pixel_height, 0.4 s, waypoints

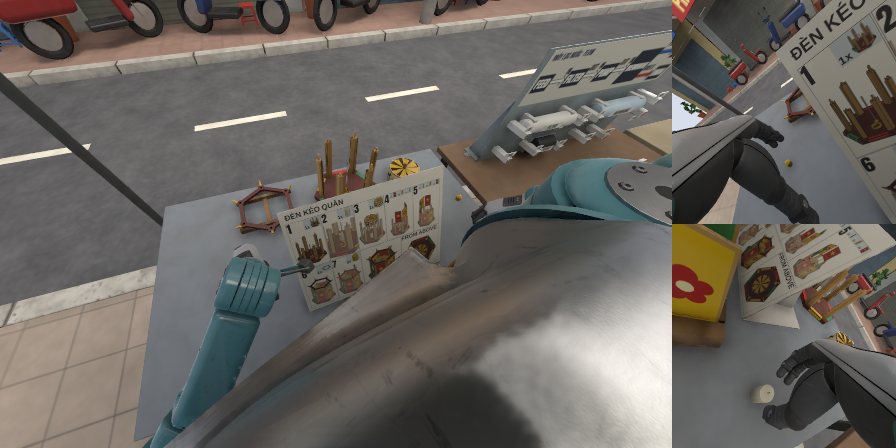R 465 569 365, 19 98 -4, -87 19 45, 42, tips 15 18 124, 24 75 125, 6 75 125. L -168 489 187, 0 100 0, 62 0 -79, 96, tips 15 12 123, 21 -106 124, 4 -106 125. Base. Head -38 56. Camera 647, 0 83 55, 100 0 0

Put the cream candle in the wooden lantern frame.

R483233042500499501500t499500500i500499500 L261274159
